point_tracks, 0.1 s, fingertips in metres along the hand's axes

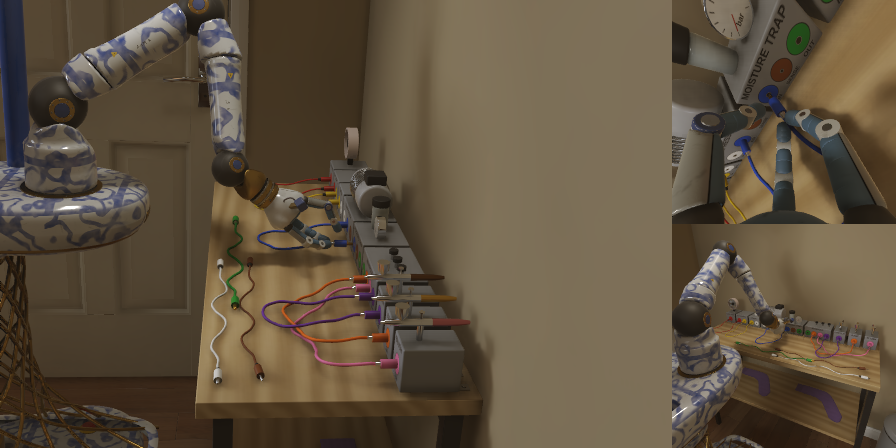R -22 31 1669, 75 57 35, -65 74 20, 18, tips 0 -32 146, 9 4 148, -7 4 148. Base. Camera 660, 6 -93 -35
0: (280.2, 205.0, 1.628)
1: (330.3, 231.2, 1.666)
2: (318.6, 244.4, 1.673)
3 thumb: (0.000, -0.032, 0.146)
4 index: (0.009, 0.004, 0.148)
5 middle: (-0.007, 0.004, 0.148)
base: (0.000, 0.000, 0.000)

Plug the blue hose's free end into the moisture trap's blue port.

0: (281.2, 205.3, 1.629)
1: (328.9, 234.1, 1.668)
2: (321.9, 242.1, 1.673)
4 index: (0.000, 0.005, 0.144)
5 middle: (0.003, 0.003, 0.143)
